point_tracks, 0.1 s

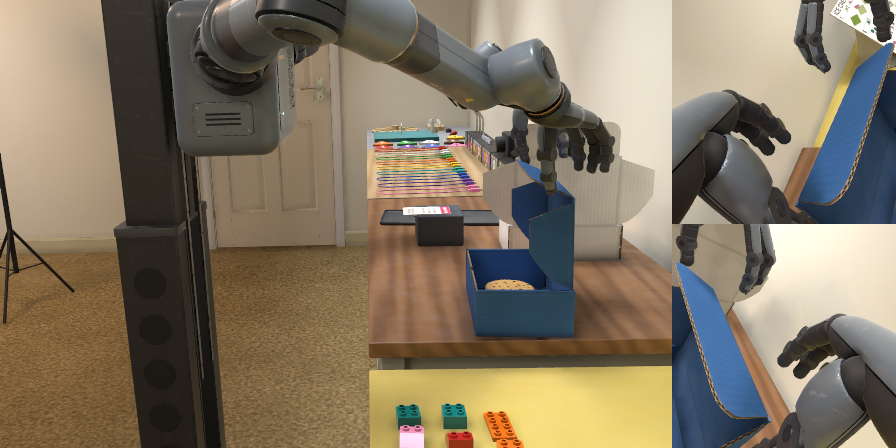R 360 -78 1063, 20 89 40, 75 -41 51, 74, tips 16 1 123, 28 92 124, 6 92 124, -17 92 121. L 382 -129 1253, 19 98 3, -60 9 79, 72, tips 17 -2 124, 28 -91 125, 6 -91 124, -17 -91 121. Base. Camera 1247, -4 -97 -25
0: (561.9, 97.9, 1.014)
1: (549.3, 184.2, 1.038)
2: (584.6, 161.7, 1.087)
3: (0.016, 0.001, 0.123)
4: (0.028, 0.092, 0.124)
5: (0.006, 0.092, 0.124)
6: (-0.017, 0.092, 0.121)
10: (532.0, 87.5, 1.249)
11: (523.5, 156.6, 1.289)
12: (565.9, 147.8, 1.216)
13: (0.017, -0.002, 0.124)
14: (0.028, -0.091, 0.125)
15: (0.006, -0.091, 0.124)
16: (-0.017, -0.091, 0.121)
base: (0.000, 0.000, 0.000)

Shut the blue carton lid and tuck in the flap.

0: (563.8, 97.1, 1.015)
1: (550.7, 183.4, 1.039)
2: (585.9, 160.9, 1.089)
3: (0.017, 0.001, 0.123)
4: (0.027, 0.092, 0.124)
6: (-0.016, 0.092, 0.121)
10: (541.2, 86.1, 1.251)
11: (529.4, 154.7, 1.296)
12: (572.7, 147.7, 1.218)
13: (0.017, 0.000, 0.124)
14: (0.027, -0.092, 0.125)
15: (0.006, -0.092, 0.124)
16: (-0.016, -0.093, 0.121)
